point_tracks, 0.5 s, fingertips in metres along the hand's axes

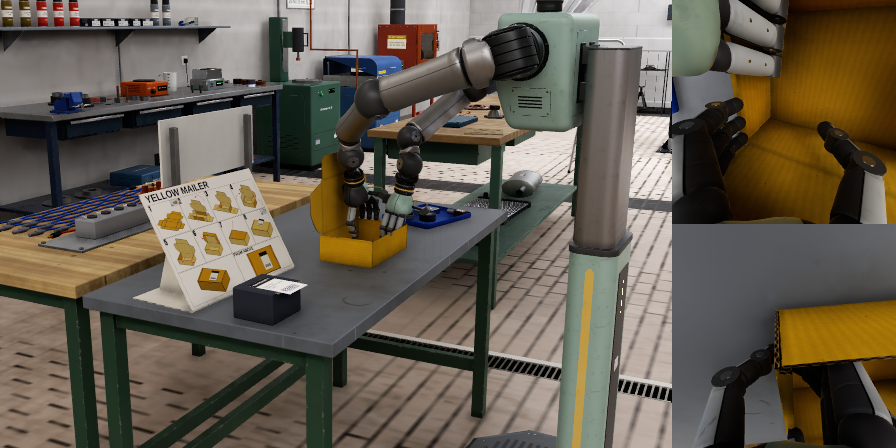R 172 46 2452, -19 94 27, -45 16 -88, 4, tips 0 -12 144, 23 10 145, 0 10 146, -23 10 146. L 76 1 2426, 15 83 54, -45 55 -71, 84, tips 0 49 145, 23 -53 146, 0 -53 146, -23 -51 146. Base. Camera 661, 0 -97 -24
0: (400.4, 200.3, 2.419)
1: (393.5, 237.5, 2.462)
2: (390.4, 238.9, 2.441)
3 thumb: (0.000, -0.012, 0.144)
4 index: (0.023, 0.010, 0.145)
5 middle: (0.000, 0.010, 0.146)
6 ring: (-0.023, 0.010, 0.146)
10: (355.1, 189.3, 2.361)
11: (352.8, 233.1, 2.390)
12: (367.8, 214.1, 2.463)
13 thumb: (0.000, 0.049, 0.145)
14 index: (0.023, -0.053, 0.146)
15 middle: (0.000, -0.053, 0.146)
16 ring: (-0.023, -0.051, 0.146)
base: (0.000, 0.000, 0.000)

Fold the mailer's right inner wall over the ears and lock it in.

0: (400.3, 200.7, 2.419)
1: (393.9, 237.6, 2.466)
2: (389.7, 239.5, 2.437)
3 thumb: (0.000, -0.018, 0.144)
4 index: (0.023, 0.016, 0.145)
5 middle: (0.000, 0.016, 0.146)
6 ring: (-0.023, 0.016, 0.146)
10: (356.2, 195.2, 2.368)
11: (353.5, 237.9, 2.393)
12: (365.8, 224.2, 2.458)
14 index: (0.023, -0.030, 0.147)
15 middle: (0.000, -0.034, 0.147)
16 ring: (-0.023, -0.037, 0.147)
